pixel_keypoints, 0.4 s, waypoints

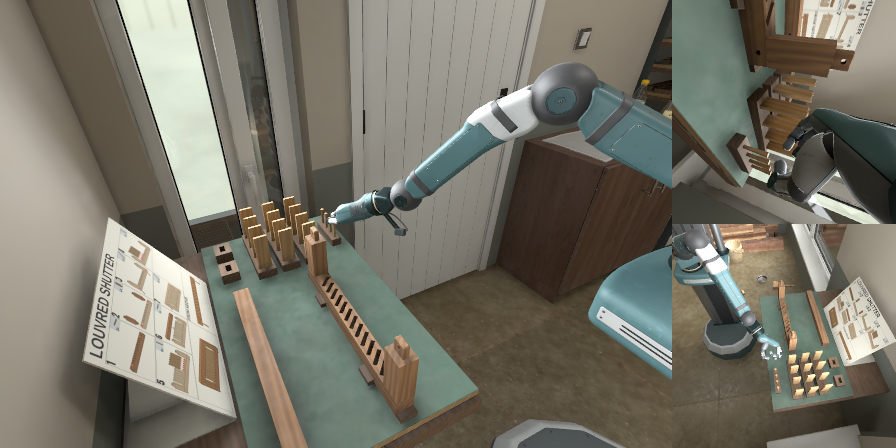R 20 -16 1014, -19 8 98, -96 18 -21, 9, tips 17 30 107, 18 64 108, 6 44 74. Base. Camera 649, -5 -85 -53

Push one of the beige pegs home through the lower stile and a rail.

R504486548500492542493494544t500500500i500500500m500500500
